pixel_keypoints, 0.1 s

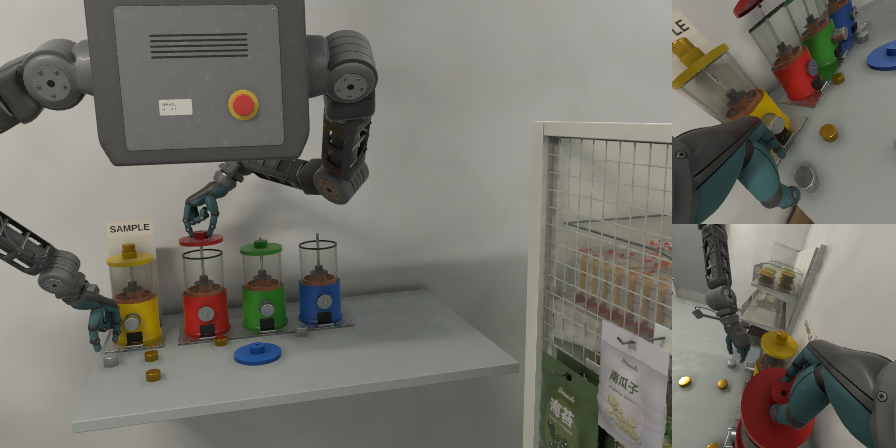R -353 22 1560, 2 100 -8, -100 2 5, 17, tips 16 24 124, 15 68 125, 7 45 63, -10 43 56. L -543 277 1416, 3 98 18, -30 18 -94, 29, tips 16 -16 124, 15 -77 126, 6 -43 74, -10 -40 66. Base. Camera 572, -3 -98 -19

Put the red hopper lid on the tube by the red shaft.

R365446501369514501361514500t502519494i502482494m500500500r500500500 L266600500265677503277668498t500500500i500500500m500500500r500500500
